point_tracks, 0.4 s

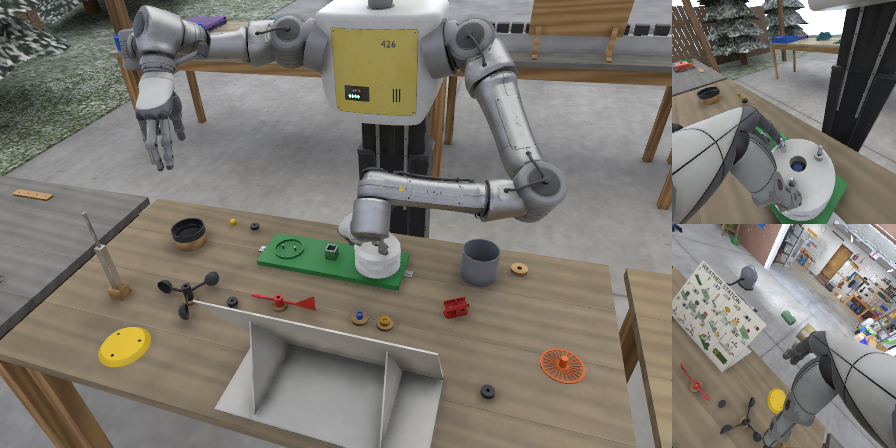R -328 -154 982, 7 80 59, -7 59 -80, 104, tips 9 -10 133, 26 112 135, 6 113 135, -11 43 73. L 86 43 1189, 41 50 76, 70 37 -61, 49, tips 11 -6 134, 17 -94 136, 7 -48 69, -11 -46 61. Base. Camera 847, -7 -80 -59
0: (156.6, 90.2, 0.911)
1: (183.5, 133.6, 1.031)
2: (163.1, 162.2, 0.932)
3: (0.009, -0.010, 0.133)
4: (0.026, 0.112, 0.135)
5: (0.006, 0.113, 0.135)
6: (-0.011, 0.043, 0.073)
10: (351.5, 215.6, 1.097)
11: (380.6, 246.1, 1.167)
12: (359.7, 235.2, 1.210)
13: (0.011, -0.006, 0.134)
14: (0.017, -0.094, 0.136)
15: (0.007, -0.048, 0.069)
16: (-0.011, -0.046, 0.061)
base: (0.000, 0.000, 0.000)

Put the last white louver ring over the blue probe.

0: (152.6, 104.3, 0.917)
1: (180.8, 145.7, 1.038)
2: (158.1, 175.5, 0.939)
5: (0.007, 0.113, 0.135)
6: (-0.011, 0.043, 0.071)
10: (351.4, 215.6, 1.097)
11: (380.7, 246.2, 1.167)
12: (359.5, 235.1, 1.210)
13: (0.011, -0.005, 0.134)
14: (0.017, -0.095, 0.136)
16: (-0.011, -0.045, 0.062)
